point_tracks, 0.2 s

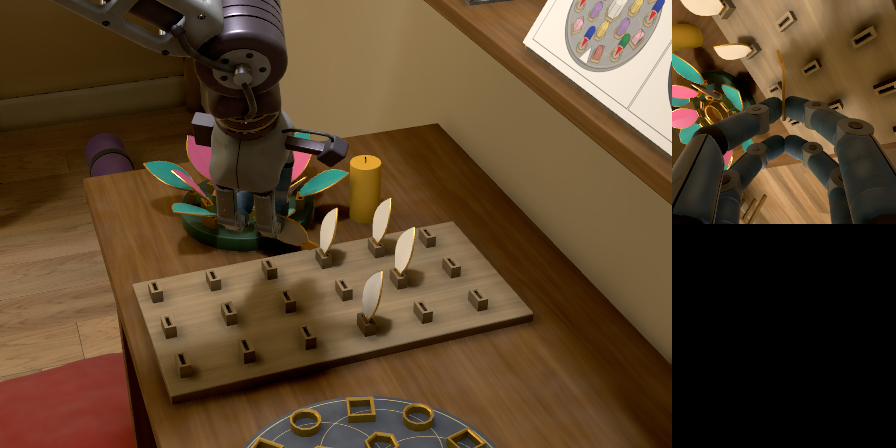R -77 -12 1065, 1 56 83, -22 81 -55, 0, tips 18 -7 147, 18 7 147, -18 6 147, -18 -6 147. Base. Camera 678, 0 -85 -52
0: (249.6, 135.9, 0.966)
1: (261.1, 203.3, 1.071)
2: (256.0, 219.2, 1.060)
3: (0.018, -0.007, 0.147)
4: (0.018, 0.007, 0.147)
5: (-0.018, 0.006, 0.147)
6: (-0.018, -0.006, 0.147)
base: (0.000, 0.000, 0.000)

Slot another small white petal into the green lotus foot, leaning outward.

0: (239.6, 118.3, 0.985)
1: (259.5, 190.2, 1.087)
2: (262.2, 205.1, 1.074)
3: (0.018, 0.000, 0.144)
4: (0.018, -0.003, 0.143)
5: (-0.018, -0.003, 0.142)
6: (-0.018, 0.003, 0.142)
